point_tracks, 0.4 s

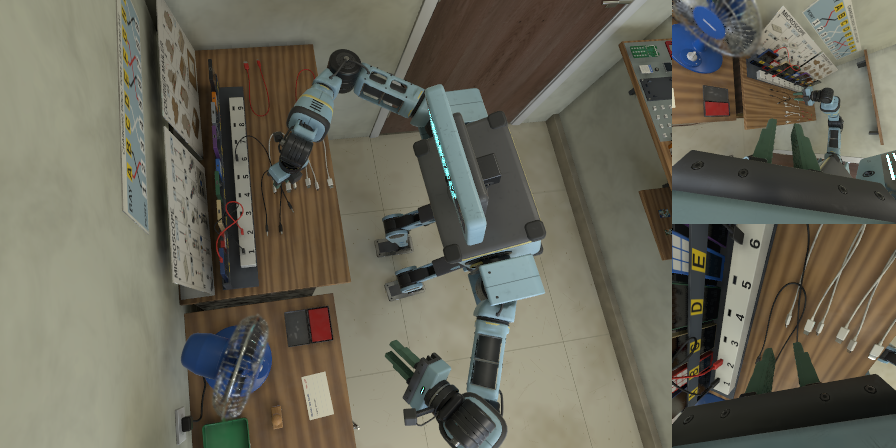R -166 -130 1399, -30 33 90, 72 -54 44, 27. L 125 275 988, -60 -49 63, 27 -87 -42, 22. Base. Camera 1436, 11 -28 -95
0: (288.8, 163.0, 1.291)
1: (274.6, 184.2, 1.389)
2: (286.4, 176.6, 1.409)
10: (434.2, 390.5, 0.913)
11: (396.2, 343.1, 0.980)
12: (389.9, 357.7, 0.997)
base: (0.000, 0.000, 0.000)

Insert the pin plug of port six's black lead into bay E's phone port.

0: (284.3, 172.5, 1.313)
1: (282.0, 198.5, 1.412)
2: (295.2, 191.7, 1.424)
10: (434.1, 390.5, 0.914)
11: (396.1, 343.2, 0.980)
12: (389.8, 357.7, 0.998)
